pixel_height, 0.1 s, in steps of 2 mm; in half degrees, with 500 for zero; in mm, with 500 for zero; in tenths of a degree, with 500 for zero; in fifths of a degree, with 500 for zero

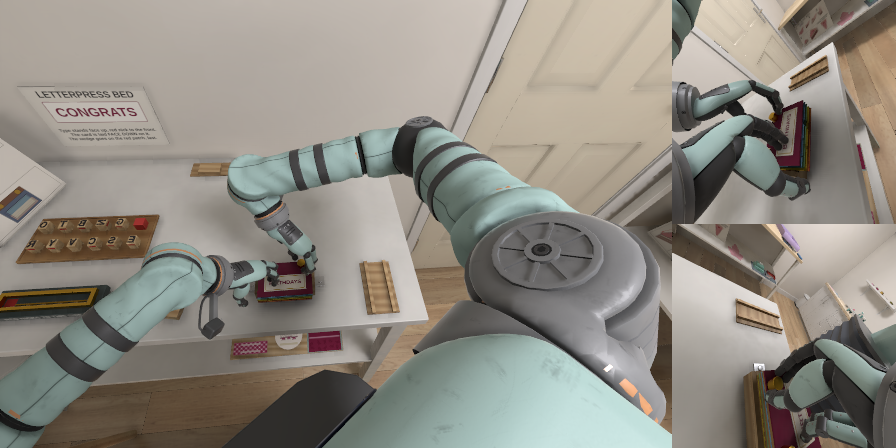R -47 547 325, 0 100 0, 77 0 -64, 21, tips 13 22 105, 18 56 106, 3 56 105. L -124 551 257, 1 100 2, -72 2 -69, 53, tips 13 -7 104, 18 -72 105, 3 -72 105. Base. Head -40 49. Camera 1414, 4 79 61, 100 -5 0

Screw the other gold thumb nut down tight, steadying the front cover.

R300260433500502500490t500506500i500494500m500495501 L258292427498500501503t500500500i500501501m500494502 B500500500 E500500
